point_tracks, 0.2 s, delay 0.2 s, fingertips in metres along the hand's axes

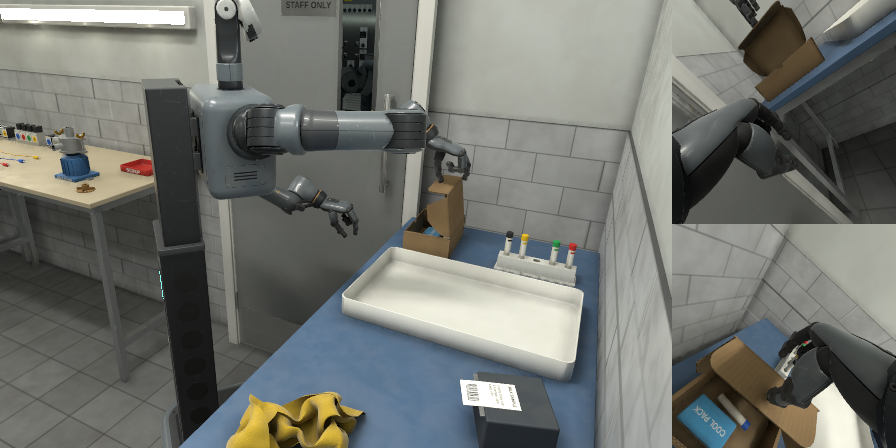R 342 -137 1440, 14 92 37, 96 -3 -29, 32, tips 17 13 124, 27 80 125, 6 44 75, -13 40 67. L 46 26 1678, 38 88 27, -90 29 32, 13, tips 17 -26 124, 25 -67 125, 6 -44 75, -13 -40 66. Base. Camera 639, 2 -92 -38
0: (449.7, 136.0, 1.396)
1: (442.8, 176.9, 1.448)
2: (461.2, 175.8, 1.433)
3 thumb: (0.017, 0.013, 0.124)
4 index: (0.027, 0.080, 0.125)
5 middle: (0.006, 0.044, 0.075)
6 ring: (-0.013, 0.040, 0.067)
10: (335.3, 199.0, 1.646)
11: (344.3, 231.9, 1.684)
12: (353.0, 229.3, 1.673)
13 thumb: (0.017, -0.026, 0.124)
14 index: (0.025, -0.067, 0.125)
15 middle: (0.006, -0.044, 0.075)
16 ring: (-0.013, -0.040, 0.066)
base: (0.000, 0.000, 0.000)

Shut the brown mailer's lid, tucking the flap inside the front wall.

0: (445.7, 140.2, 1.405)
1: (439.5, 180.7, 1.456)
2: (457.8, 179.5, 1.441)
3 thumb: (0.017, 0.012, 0.124)
4 index: (0.026, 0.080, 0.125)
10: (335.3, 199.1, 1.646)
11: (344.3, 232.0, 1.684)
12: (353.0, 229.3, 1.673)
16 ring: (-0.013, -0.040, 0.067)
